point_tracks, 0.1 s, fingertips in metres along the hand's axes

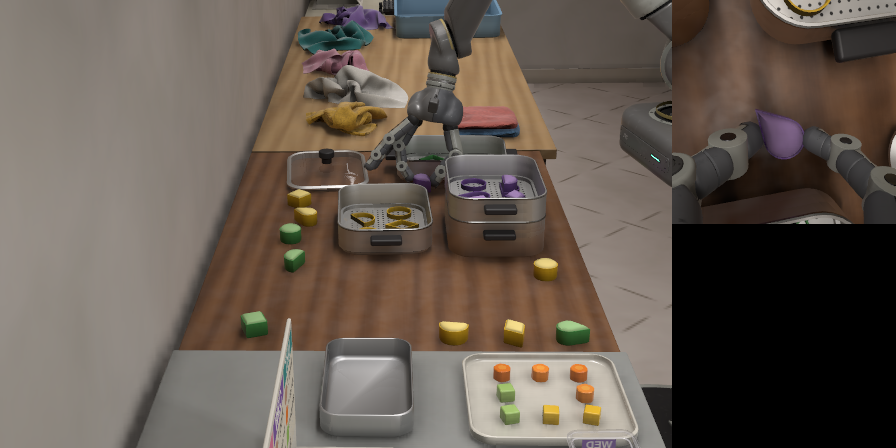R 176 -103 2166, -20 98 9, -96 -21 18, 30, tips 0 -28 176, 30 104 171, 0 25 178, -30 107 170. Base. Camera 788, -2 -92 -39
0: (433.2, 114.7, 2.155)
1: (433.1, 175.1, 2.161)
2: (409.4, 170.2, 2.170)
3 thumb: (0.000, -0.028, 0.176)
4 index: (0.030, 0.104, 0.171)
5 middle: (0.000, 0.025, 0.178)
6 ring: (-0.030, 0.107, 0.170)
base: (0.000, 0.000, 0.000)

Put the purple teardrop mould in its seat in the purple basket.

0: (433.1, 118.2, 2.157)
1: (429.1, 177.8, 2.165)
2: (412.2, 174.2, 2.171)
3 thumb: (0.000, -0.025, 0.175)
4 index: (0.030, 0.108, 0.169)
5 middle: (0.000, 0.021, 0.177)
6 ring: (-0.030, 0.108, 0.170)
